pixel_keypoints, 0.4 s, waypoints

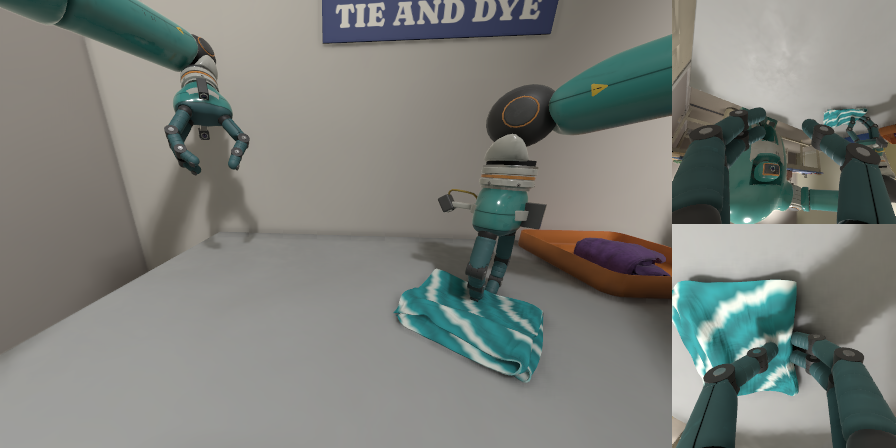R 216 95 336, -6 97 24, 73 -12 67, 12, tips 0 -15 145, 12 15 147, -12 14 147. L -201 -104 370, 30 92 -26, 85 -13 50, 40, tips 0 29 145, 12 -28 147, -12 -29 147. Base. Head 6 17. Camera 208, 0 -96 -29

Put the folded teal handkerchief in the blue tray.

R661475495640596508644591483t500508500i500491500m500489499 L368321500400405503355405496t500500500i500499500m500500500 B500500500
